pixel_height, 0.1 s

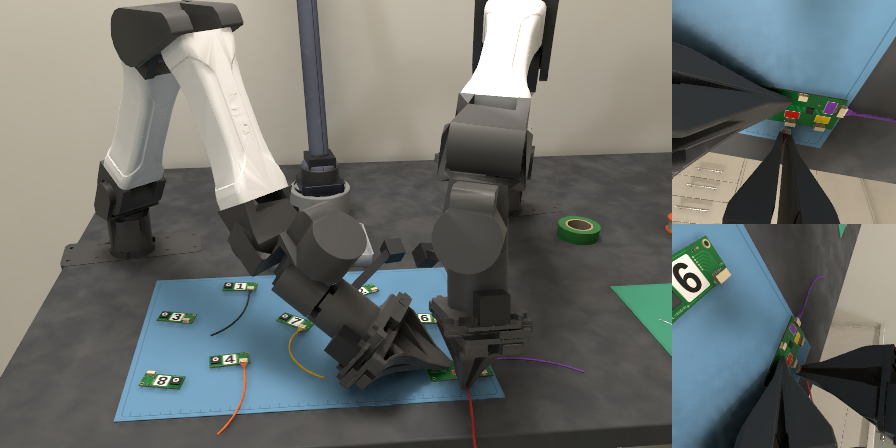R 116 451 574, 78 54 -32, 50 -84 -20, 0. L 134 445 538, 4 95 -30, 99 0 12, 5. Camera 461, 0 44 90, 100 0 0

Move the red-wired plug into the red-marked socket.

R441358011500500500500 L463376016500499500495
